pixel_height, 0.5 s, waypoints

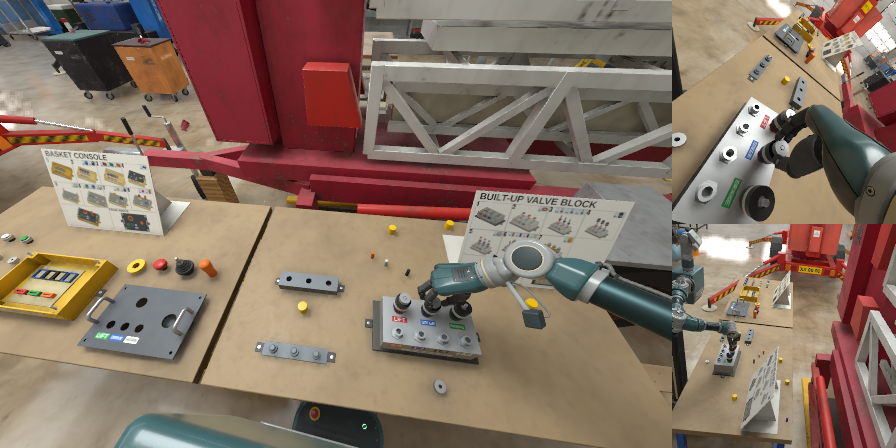R 248 548 218, -3 100 -2, -99 -2 17, 22, tips 13 28 124, 25 61 126, 6 68 126, -10 43 56, -22 42 51. Base. Camera 698, 0 76 66, 100 0 0

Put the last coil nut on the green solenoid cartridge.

R445323154500501499516t501493500i499512500m500506499r500497507l501497506 B500500500
